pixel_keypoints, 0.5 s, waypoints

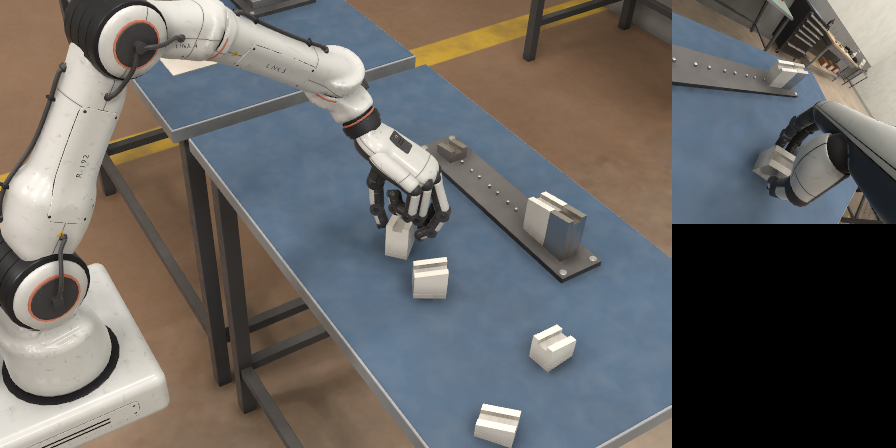R 117 -3 1514, -5 83 55, 95 21 -24, 49, tips 21 31 177, 34 101 178, 9 102 178, -14 57 94, -31 55 84. Base. Camera 1050, 0 -75 -66

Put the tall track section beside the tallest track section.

R572408501554494499575502503t502532492i498481496m499482495r500500496l501501496 B500500500
